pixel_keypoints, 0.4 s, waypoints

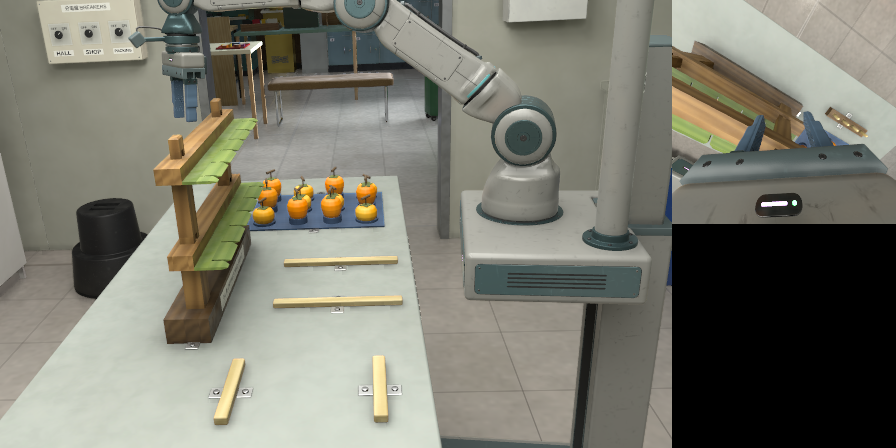R -304 -222 1338, -2 96 29, -56 -25 79, 55. Base. Camera 581, -5 -93 -36

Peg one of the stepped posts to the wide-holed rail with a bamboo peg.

R361287599360373595363364599
